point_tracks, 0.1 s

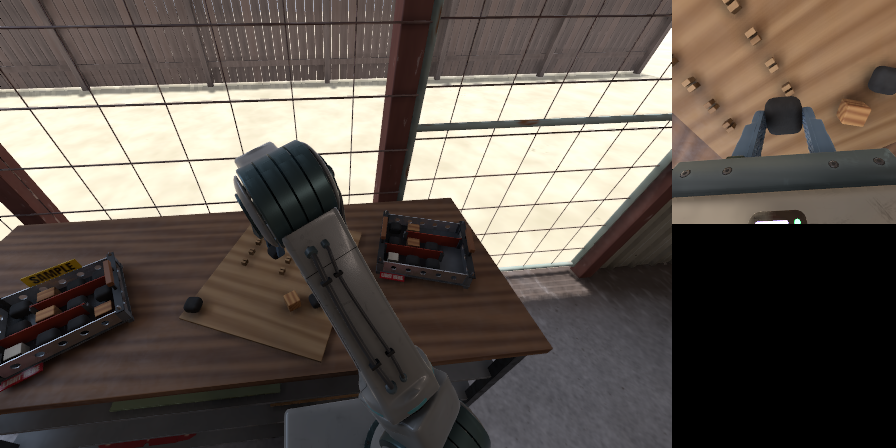R -174 68 788, 0 73 68, 72 47 -51, 40. Base. Camera 1565, 0 -74 -68
0: (267.4, 215.4, 0.706)
1: (268.2, 241.6, 0.803)
2: (281.0, 252.3, 0.773)
base: (0.000, 0.000, 0.000)

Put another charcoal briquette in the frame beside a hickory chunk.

0: (292.9, 209.7, 0.719)
1: (290.5, 236.9, 0.813)
2: (304.1, 245.9, 0.787)
